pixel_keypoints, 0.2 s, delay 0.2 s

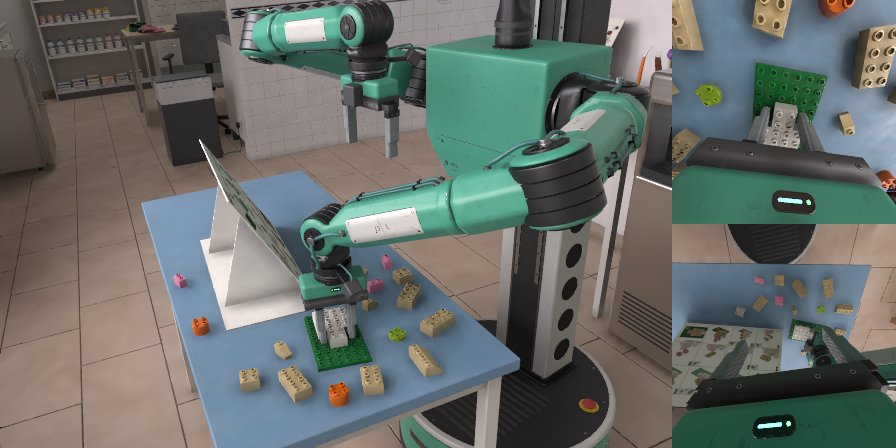R 64 -149 1044, 6 90 43, 56 33 -76, 110. L 2 196 1024, 7 90 43, -98 15 -16, 41. Base. Camera 645, -6 -90 -43

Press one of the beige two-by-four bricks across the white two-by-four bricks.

R531280500 L490548476478642475512632478 B500500500
